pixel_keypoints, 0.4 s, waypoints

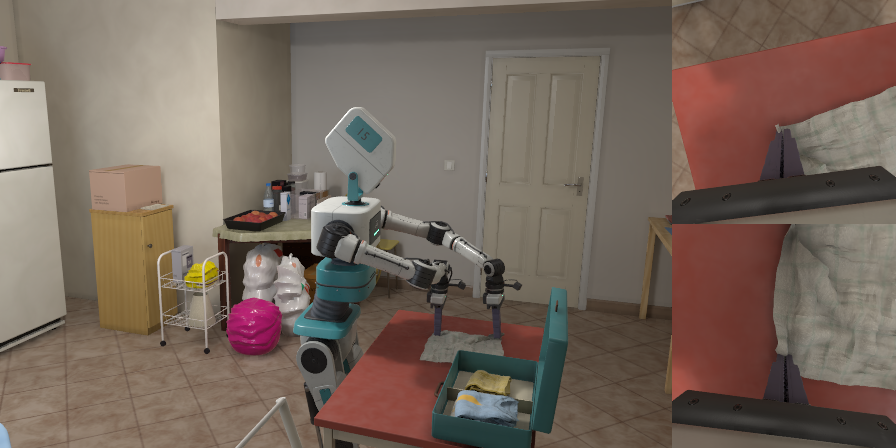R 391 419 2298, 0 98 21, -29 20 -94, 3. L 608 416 2247, 9 98 17, -39 19 -90, 2. Base. Camera 895, 0 -98 -21

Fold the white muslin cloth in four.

R601618500600661497599664502 L658617500659663502660662498 B500500500
